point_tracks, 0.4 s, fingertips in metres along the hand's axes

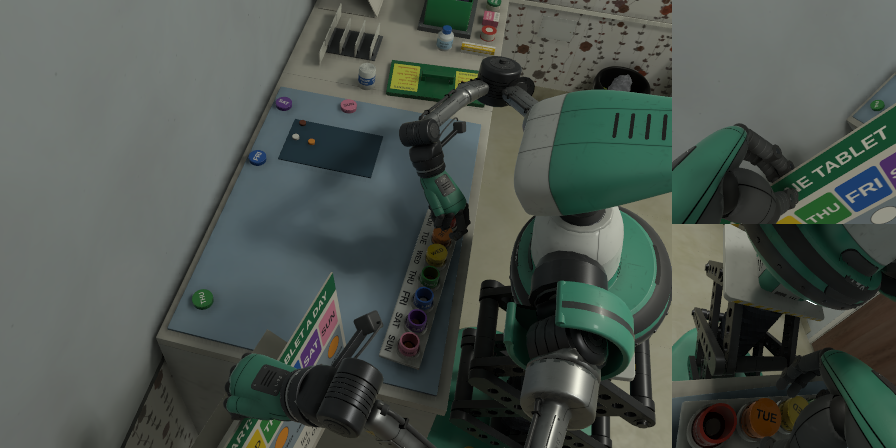R 237 -4 1367, -2 61 80, 61 64 -47, 50, tips 15 14 124, 24 79 125, 6 79 125, -10 39 65, -22 39 59. L -100 231 837, -15 55 82, 89 44 -14, 0, tips 15 -39 124, 24 -53 125, 6 -53 125, -10 -43 56, -22 -42 51. Base. Camera 1172, 2 -61 -79
0: (453.8, 185.1, 1.272)
1: (433.3, 211.0, 1.384)
2: (455.7, 231.7, 1.351)
3 thumb: (0.015, 0.014, 0.124)
4 index: (0.024, 0.079, 0.125)
5 middle: (0.006, 0.079, 0.125)
6 ring: (-0.010, 0.039, 0.065)
7 little: (-0.022, 0.039, 0.059)
10: (265.0, 363.4, 0.738)
11: (266.4, 400.5, 0.835)
12: (253.3, 393.3, 0.838)
13 thumb: (0.015, -0.039, 0.124)
14 index: (0.024, -0.053, 0.125)
15 middle: (0.006, -0.053, 0.125)
16 ring: (-0.010, -0.043, 0.056)
17 little: (-0.022, -0.042, 0.051)
base: (0.000, 0.000, 0.000)

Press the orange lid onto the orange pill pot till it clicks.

0: (455.5, 179.5, 1.257)
1: (434.9, 206.1, 1.369)
2: (457.5, 226.9, 1.336)
3 thumb: (0.015, 0.013, 0.124)
5 middle: (0.007, 0.079, 0.125)
6 ring: (-0.010, 0.040, 0.066)
7 little: (-0.021, 0.039, 0.058)
10: (265.2, 362.9, 0.738)
11: (266.5, 400.1, 0.835)
12: (253.4, 392.8, 0.837)
13 thumb: (0.016, -0.050, 0.121)
14 index: (0.022, -0.047, 0.122)
15 middle: (0.006, -0.047, 0.121)
16 ring: (-0.010, -0.042, 0.056)
17 little: (-0.021, -0.042, 0.051)
